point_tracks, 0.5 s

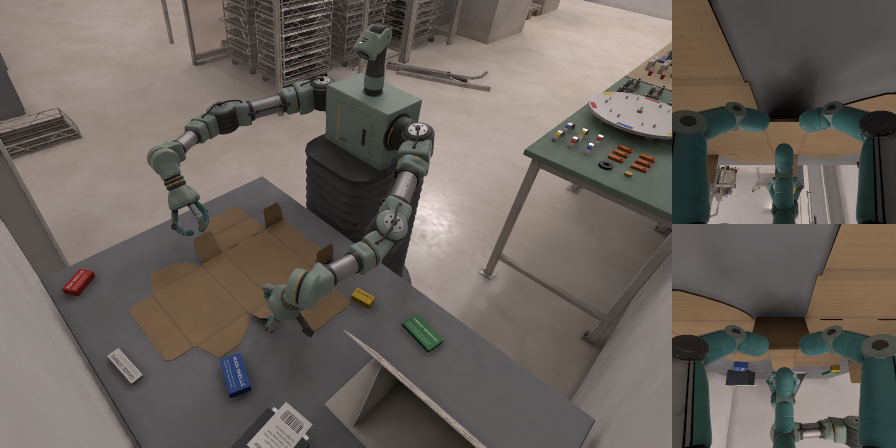R -421 24 1297, 38 90 23, 91 -41 7, 32, tips 0 -24 133, 21 12 133, -20 12 133. L -163 234 1124, -39 38 84, -34 78 -52, 32, tips 0 24 133, 21 -12 133, -21 -12 132. Base. Camera 976, 5 -74 -67
0: (180.9, 195.3, 1.270)
1: (191.0, 234.1, 1.295)
2: (206.7, 227.2, 1.299)
3: (0.000, -0.024, 0.133)
4: (0.021, 0.012, 0.133)
5: (-0.020, 0.012, 0.133)
10: (287.6, 299.8, 1.024)
11: (270.2, 318.7, 1.111)
12: (278.2, 301.5, 1.138)
13: (0.000, 0.024, 0.133)
14: (0.021, -0.012, 0.133)
15: (-0.021, -0.012, 0.132)
base: (0.000, 0.000, 0.000)

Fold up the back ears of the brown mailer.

0: (184.3, 201.7, 1.273)
1: (194.5, 240.3, 1.297)
2: (210.2, 233.3, 1.301)
4: (0.021, 0.012, 0.134)
5: (-0.021, 0.012, 0.133)
10: (288.3, 306.2, 1.043)
11: (269.3, 322.5, 1.130)
12: (277.3, 305.4, 1.156)
